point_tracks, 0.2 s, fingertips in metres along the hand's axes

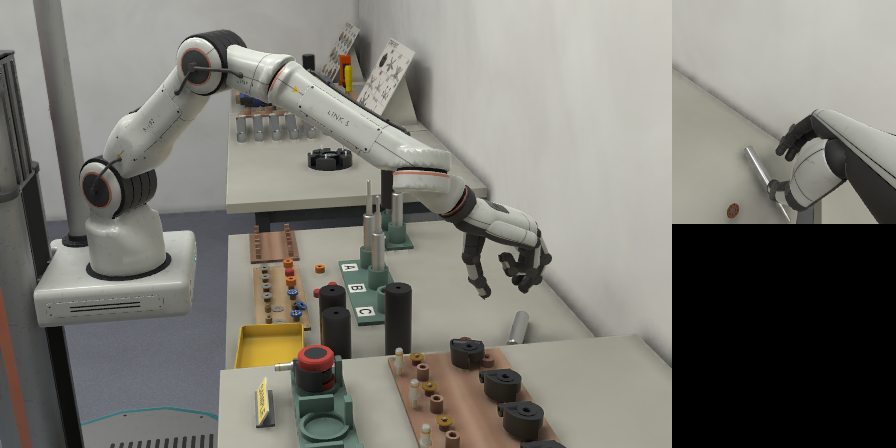R 294 104 1335, 14 87 46, 97 -23 13, 45, tips 22 32 177, 34 98 178, 9 99 178, -14 57 94, -30 56 85. Base. Camera 701, -3 -94 -35
0: (499.7, 222.5, 1.279)
1: (485.1, 286.8, 1.331)
2: (519.9, 278.0, 1.339)
3 thumb: (0.022, 0.032, 0.177)
4 index: (0.034, 0.098, 0.178)
5 middle: (0.009, 0.099, 0.178)
6 ring: (-0.014, 0.057, 0.094)
7 little: (-0.030, 0.056, 0.085)
base: (0.000, 0.000, 0.000)

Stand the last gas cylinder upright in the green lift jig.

0: (503.0, 225.8, 1.280)
1: (488.5, 286.1, 1.342)
2: (522.8, 279.8, 1.342)
3 thumb: (0.022, 0.036, 0.177)
4 index: (0.034, 0.096, 0.178)
5 middle: (0.009, 0.097, 0.178)
